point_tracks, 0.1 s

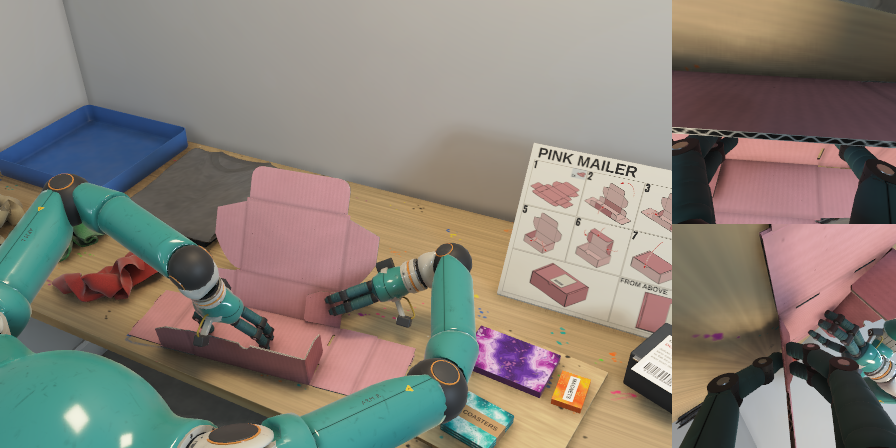R 0 150 1382, -88 34 34, -34 6 -94, 1, tips 0 -7 143, 12 9 146, -12 12 144. L -182 202 1357, 20 57 80, -93 -15 34, 104, tips 0 61 146, 12 -60 147, -12 -59 147. Base. Camera 954, -4 -82 -57
0: (392.5, 282.5, 1.342)
1: (336.6, 301.9, 1.392)
2: (332.9, 303.7, 1.372)
3: (0.000, -0.007, 0.143)
4: (0.012, 0.009, 0.146)
5: (-0.012, 0.012, 0.144)
10: (214.4, 301.4, 1.261)
11: (207.2, 326.0, 1.378)
12: (266.2, 339.6, 1.336)
13: (0.000, 0.061, 0.146)
14: (0.012, -0.060, 0.147)
15: (-0.012, -0.059, 0.147)
base: (0.000, 0.000, 0.000)

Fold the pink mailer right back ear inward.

0: (394.0, 281.5, 1.341)
1: (338.4, 301.3, 1.391)
2: (334.8, 303.1, 1.372)
3: (0.000, -0.006, 0.142)
4: (0.012, 0.007, 0.145)
10: (215.8, 306.4, 1.270)
11: (211.2, 331.6, 1.384)
12: (263.0, 343.9, 1.346)
13: (0.000, 0.057, 0.147)
14: (0.012, -0.057, 0.148)
